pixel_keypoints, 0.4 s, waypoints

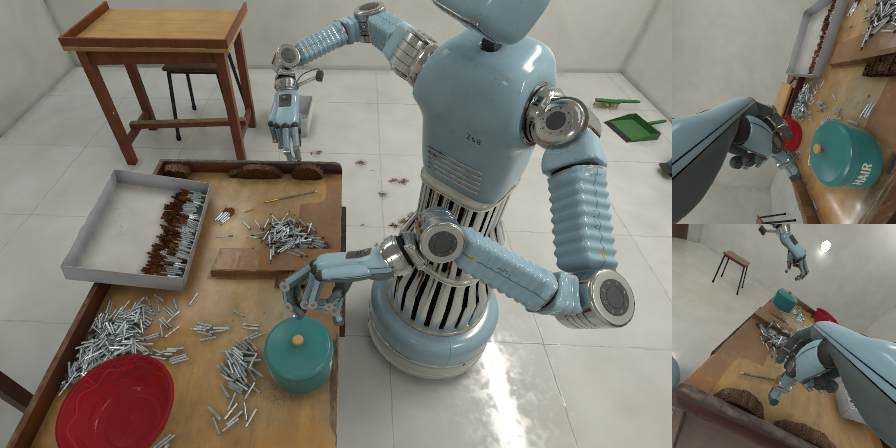R -110 -206 1128, 11 70 71, -5 72 -69, 50, tips 16 53 128, 26 120 127, 6 121 127, -10 63 71, -21 61 63. L -30 151 694, -18 95 27, 97 21 -11, 49, tips 16 -53 128, 26 -119 127, 6 -119 127, -10 -63 72, -21 -61 63. Camera 782, 0 -70 -72

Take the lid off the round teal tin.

R461340526465382526464403536t500507500i500495500m500495500r500500497l501500498 L479540541483639540452627538t500491500i500504500m500504500r500500499l501500500
